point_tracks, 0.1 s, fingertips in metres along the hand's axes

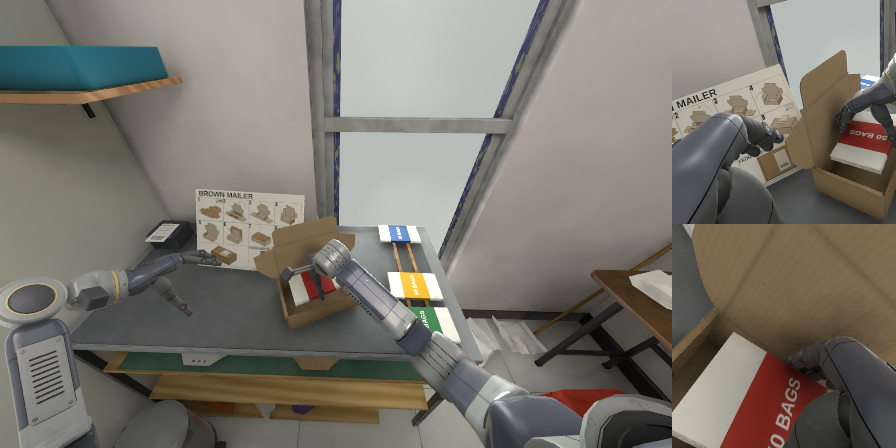R -65 179 708, 0 79 62, -37 -57 73, 96, tips 15 -14 122, 21 106 124, 4 104 126, -12 104 122, -28 99 105. L -309 141 518, 50 57 65, -24 81 -53, 96, tips 15 12 123, 21 -106 124, 4 -106 125, -12 -107 121, -28 -105 102. Base. Camera 1510, 0 -79 -62
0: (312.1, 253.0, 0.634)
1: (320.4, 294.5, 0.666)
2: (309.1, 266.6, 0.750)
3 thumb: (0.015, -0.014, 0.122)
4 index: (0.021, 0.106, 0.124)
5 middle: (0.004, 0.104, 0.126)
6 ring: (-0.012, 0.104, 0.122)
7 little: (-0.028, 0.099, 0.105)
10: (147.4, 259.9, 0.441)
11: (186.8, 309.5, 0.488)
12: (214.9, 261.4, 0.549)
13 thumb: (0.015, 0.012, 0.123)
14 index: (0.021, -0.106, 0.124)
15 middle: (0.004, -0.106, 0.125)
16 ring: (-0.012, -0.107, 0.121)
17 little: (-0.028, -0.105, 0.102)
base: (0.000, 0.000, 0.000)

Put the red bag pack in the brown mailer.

0: (311.9, 253.7, 0.637)
1: (319.8, 294.0, 0.671)
2: (309.2, 267.8, 0.751)
3 thumb: (0.015, 0.000, 0.126)
4 index: (0.021, 0.103, 0.125)
5 middle: (0.004, 0.100, 0.125)
6 ring: (-0.012, 0.101, 0.122)
7 little: (-0.028, 0.100, 0.105)
10: (147.4, 259.9, 0.440)
11: (186.8, 309.6, 0.488)
12: (214.9, 261.4, 0.549)
16 ring: (-0.013, -0.107, 0.121)
17 little: (-0.028, -0.104, 0.102)
